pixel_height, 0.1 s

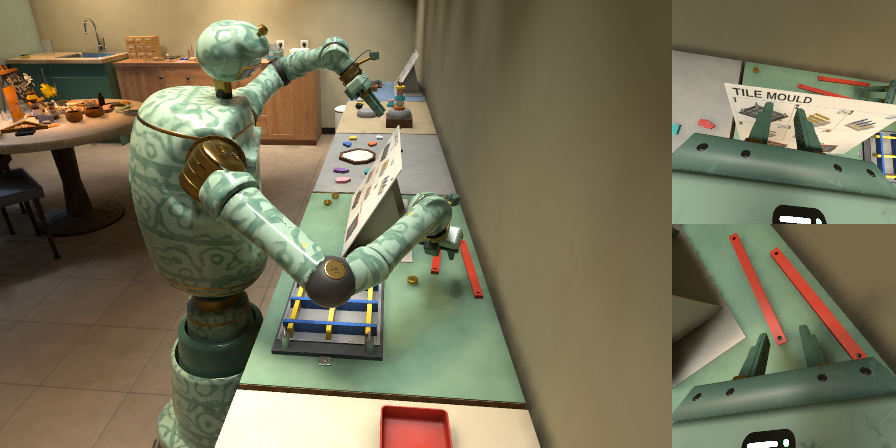R 253 582 993, 29 79 54, 88 0 -48, 42. L 127 317 1379, 63 76 -12, -20 1 -98, 30. Base. Camera 652, -1 45 89, 100 2 0

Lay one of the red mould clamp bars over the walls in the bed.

R439243064501482500500 L379110334500500500500
